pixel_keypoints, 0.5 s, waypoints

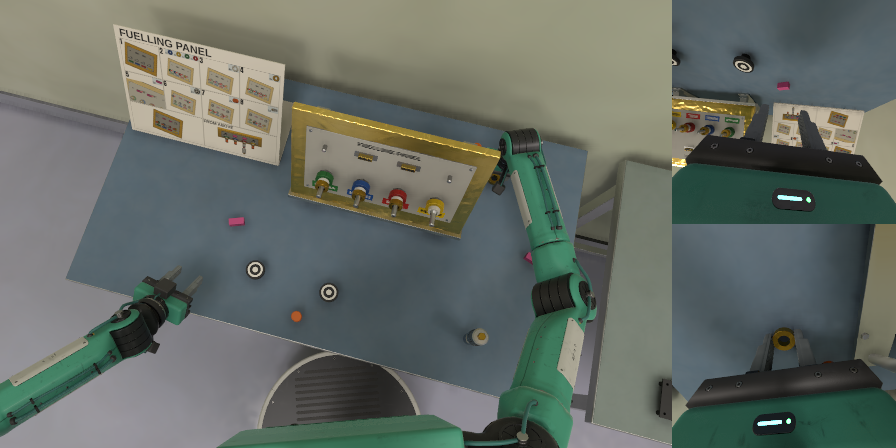R 422 -123 1388, 1 28 96, -97 -23 8, 30. L -334 119 1173, 30 -44 85, -90 -41 10, 44. Base. Camera 1324, 0 -26 -97

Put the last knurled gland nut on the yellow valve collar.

R677403467666428472658426471 L320622500339568500364586500 B500500500
